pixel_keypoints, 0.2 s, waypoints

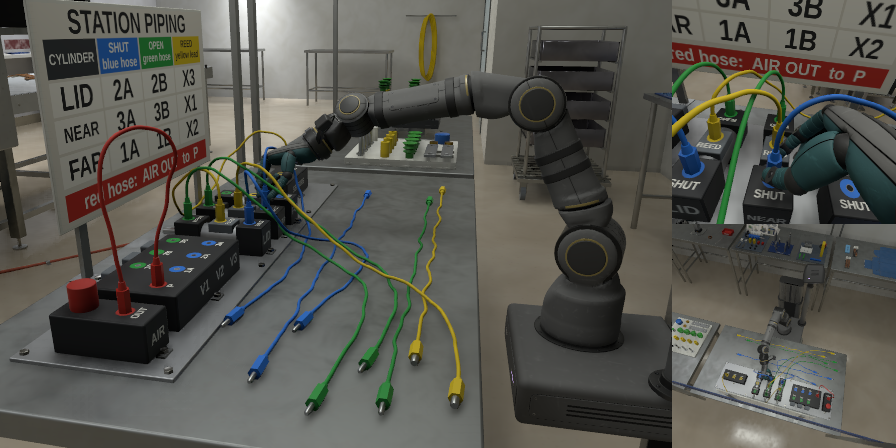R -126 -56 1060, -35 90 -26, -88 -21 44, 5, tips 13 26 105, 13 50 106, 6 36 62. Base. Camera 357, 0 -95 -31

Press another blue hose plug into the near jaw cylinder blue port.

R455379503435465503426462501t504532485i506471484m500500498 B501501500
